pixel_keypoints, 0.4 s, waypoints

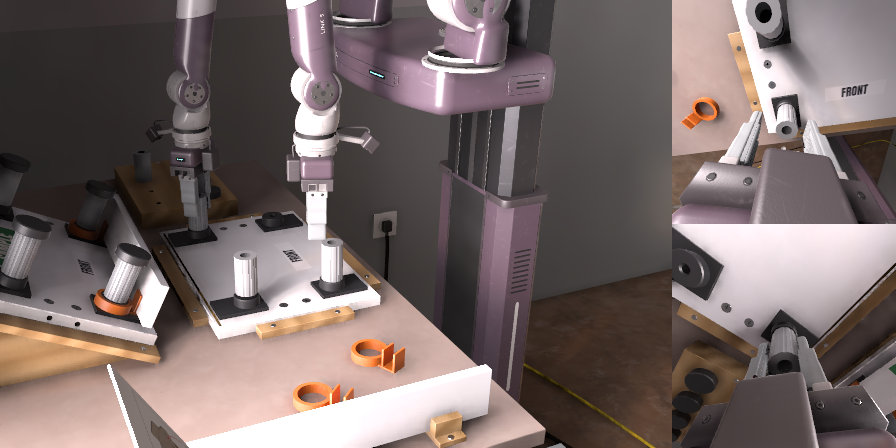R -261 -34 1542, 0 92 39, -30 37 -88, 35. L -32 -1 1322, -1 92 40, -7 -40 92, 56. Base. Camera 671, 1 -92 -40

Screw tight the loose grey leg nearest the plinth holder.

R357381500373468490350475511 L460398491443494482480513502 B500500500
